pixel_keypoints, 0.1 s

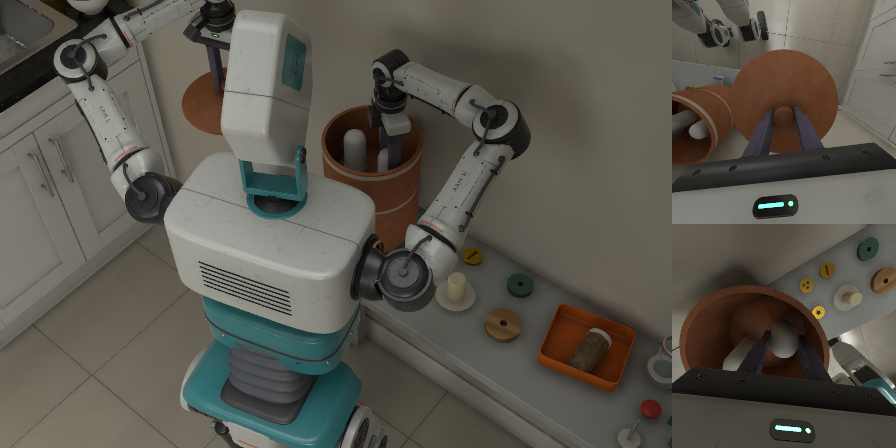R 117 -138 1869, 3 65 76, 24 74 -63, 49. L -230 -300 1856, 3 65 76, -92 -28 28, 37. Base. Camera 1596, -3 -65 -76

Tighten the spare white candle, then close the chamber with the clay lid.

R553345500553391499551419501 L387225499389290496398294502 B500500500
